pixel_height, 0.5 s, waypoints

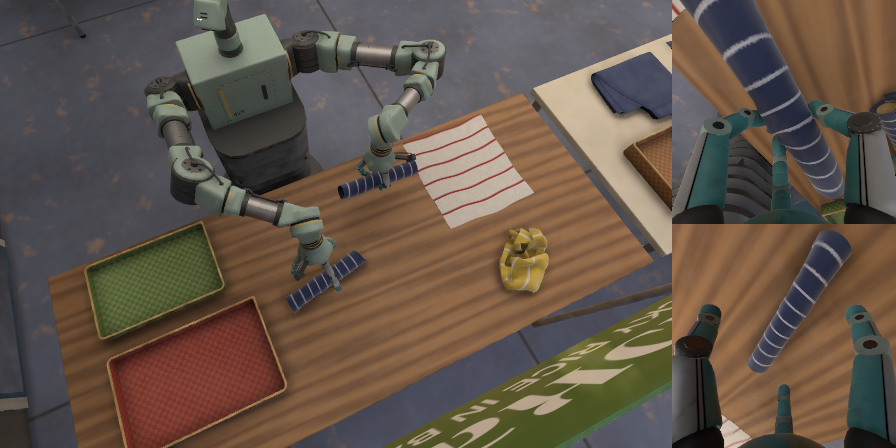R -36 1088 302, 14 97 -20, -57 24 78, 142, tips 0 -83 147, 70 41 148, -70 40 148. L 132 1067 588, 1 100 -3, 41 -3 -91, 45, tips 0 39 148, 19 -18 145, -19 -18 144. Base. Camera 1203, 0 93 37, 100 -1 0

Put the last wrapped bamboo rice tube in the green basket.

R322268098505500504477t500516499i487492499m512493499 L375175137500500500485t500480494i492511495m508512495 B500500500
